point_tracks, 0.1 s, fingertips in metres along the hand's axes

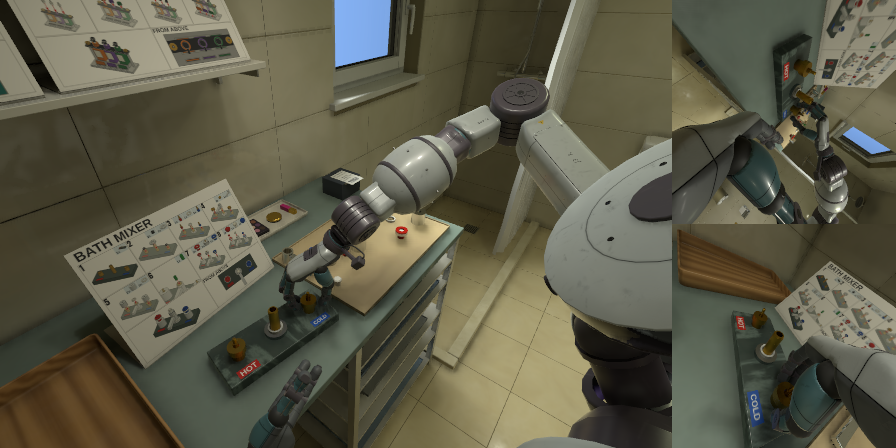R -67 191 857, 3 82 57, -100 3 0, 44, tips 21 26 153, 34 90 154, 9 90 155. L -52 254 575, 50 -82 27, 3 -29 -96, 119, tips 21 14 152, 30 -130 154, 6 -130 154. Base. Camera 1504, -1 -83 -56
0: (304.6, 262.9, 0.789)
1: (321.0, 298.9, 0.857)
2: (295.6, 299.8, 0.857)
3 thumb: (0.021, 0.026, 0.153)
4 index: (0.034, 0.090, 0.154)
5 middle: (0.009, 0.090, 0.155)
10: (263.8, 446.4, 0.543)
11: (301.1, 381.1, 0.508)
12: (306.1, 370.3, 0.641)
13 thumb: (0.021, 0.014, 0.152)
14 index: (0.030, -0.130, 0.154)
15 middle: (0.006, -0.130, 0.154)
base: (0.000, 0.000, 0.000)

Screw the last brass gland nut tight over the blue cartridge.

0: (305.1, 261.8, 0.791)
1: (320.9, 295.9, 0.865)
2: (295.8, 301.2, 0.852)
4 index: (0.034, 0.090, 0.155)
10: (264.2, 446.1, 0.543)
11: (301.5, 380.9, 0.509)
12: (306.5, 370.1, 0.642)
